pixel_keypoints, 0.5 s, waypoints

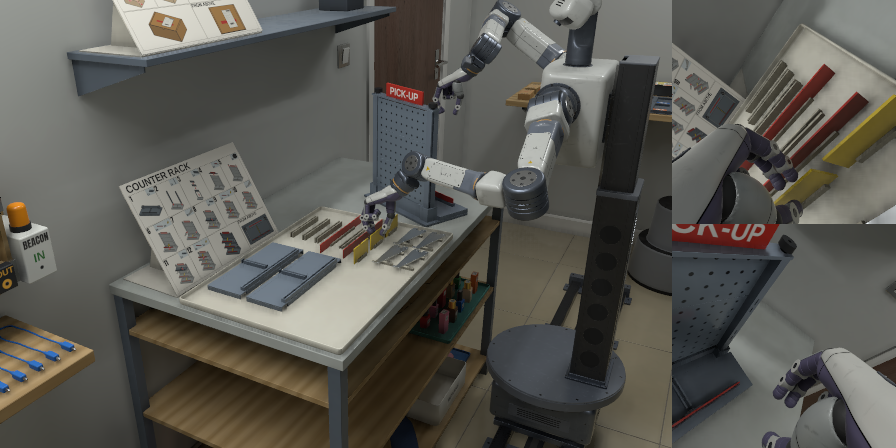R 356 -361 2044, 2 92 40, -84 -20 50, 32, tips 15 23 124, 23 71 125, 6 70 125, -10 40 66, -21 39 60. L 116 17 1805, -11 98 18, 87 18 -46, 16, tips 15 -31 124, 24 -62 126, 6 -62 125, -10 -40 66, -21 -39 60. Base. Camera 791, -2 -92 -40

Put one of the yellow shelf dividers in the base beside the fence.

R612272500619330499602328501t500500500i500500500m500500500l500500500 L545448501545512502535510500t500495500i500506500m500505500r500500500l500500500
